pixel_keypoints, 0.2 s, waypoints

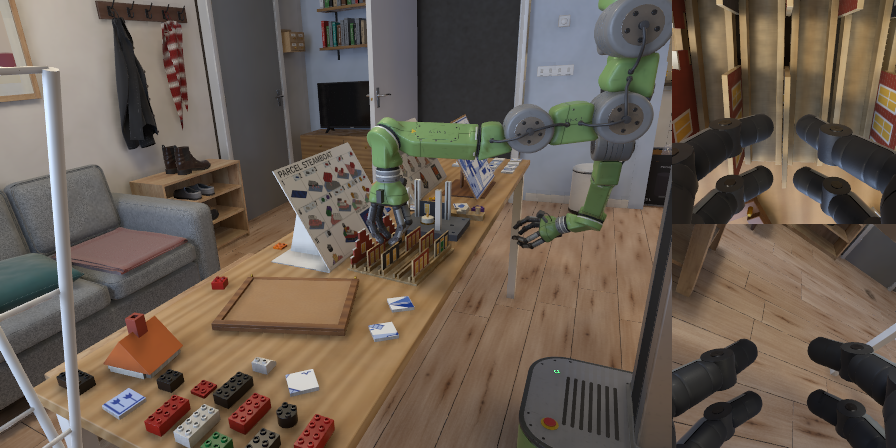R 675 40 1662, -64 23 74, 32 -79 52, 29, tips 18 -23 147, 18 22 147, -18 22 147, -18 -22 147. L 137 33 1149, 7 94 34, 82 14 -56, 13, tips 19 14 146, 18 -14 146, -18 -14 147, -18 14 147. Base. Camera 1278, -7 -94 -34

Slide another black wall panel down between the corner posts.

R712504500680525498681505502t500500500i500500500m500500500r500500500 L551467506556534508548532504t500497500i500503500m500504500r500496500 B500500500
